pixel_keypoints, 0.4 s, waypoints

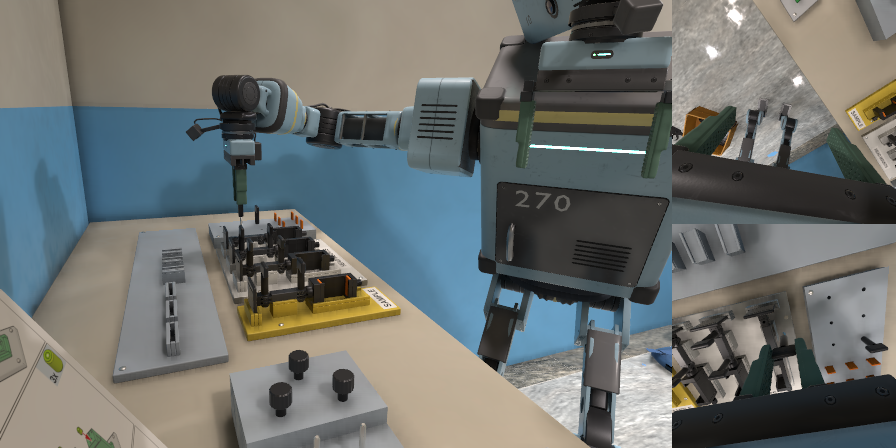R -202 -57 887, -3 96 27, -36 -26 89, 27. L 270 -69 462, -2 96 27, -87 -15 47, 110. Base. Camera 300, 2 -96 -27

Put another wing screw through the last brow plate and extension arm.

R395381468398472482396468455 L765230500 B500500500
